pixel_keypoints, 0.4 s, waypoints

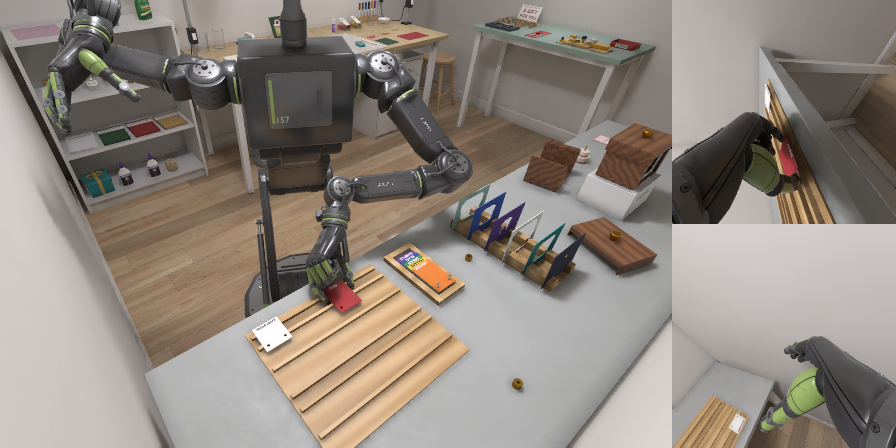R -404 -199 672, 56 83 0, -71 49 -50, 96, tips 15 -12 123, 21 106 124, 4 106 125, -13 107 122, -28 104 102. L 2 147 877, 43 90 1, 79 -38 47, 36, tips 14 -11 124, 14 -82 126, 6 -43 72, -10 -40 64, -21 -39 58. Base. Camera 683, 1 -77 -63

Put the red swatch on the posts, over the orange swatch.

R225239500297308500229343500 L477520495508587491493599499t501498500i500502500m500500498r500500498l500499498 B500500500
